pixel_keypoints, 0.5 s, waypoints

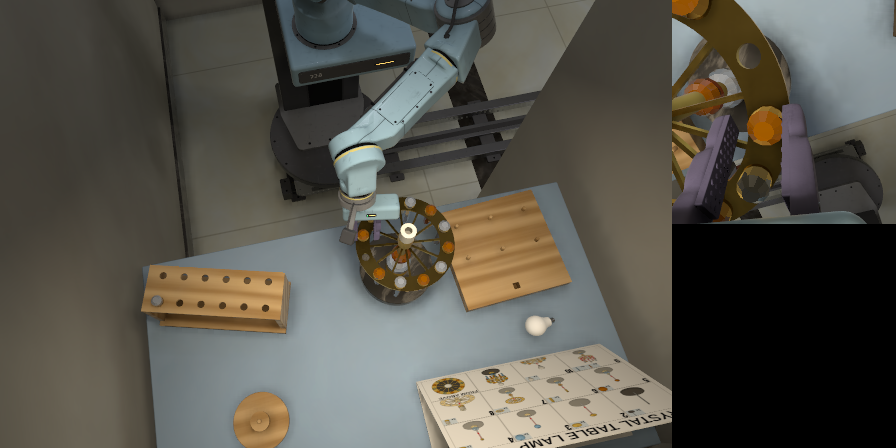R 42 19 1016, 4 71 70, -100 4 2, 31. Base. Camera 1947, -2 -35 -94

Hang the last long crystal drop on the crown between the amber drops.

R515434465 B500500500
